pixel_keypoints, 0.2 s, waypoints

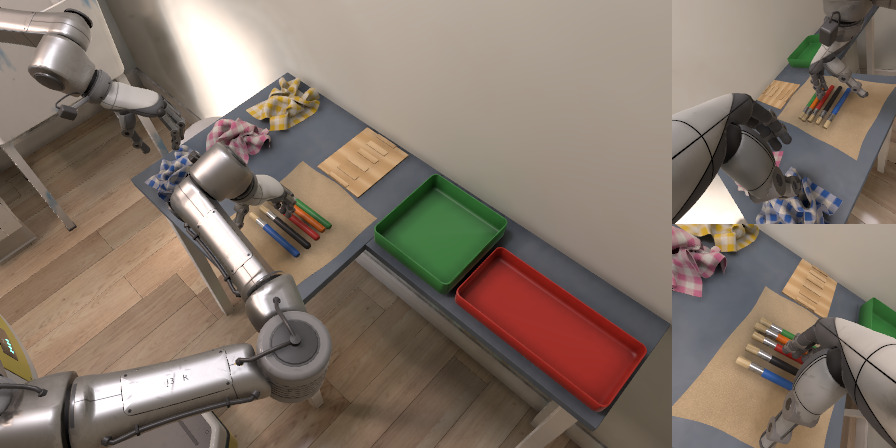R -165 -14 1093, -19 64 74, 73 -41 54, 104, tips 9 -10 133, 25 110 135, 6 113 135, -11 113 131. L -363 -163 1069, 10 64 76, -97 24 -8, 44, tips 14 -21 134, 25 -81 136, 6 -81 136, -11 -81 131. Base. Camera 968, -7 -56 -83

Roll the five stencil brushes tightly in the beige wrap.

R425434495399512499443476495t500506502i500499500m500497500r500496500 L309322504317397504344386504t500499500i500501500m500501500r500501500 B501500500
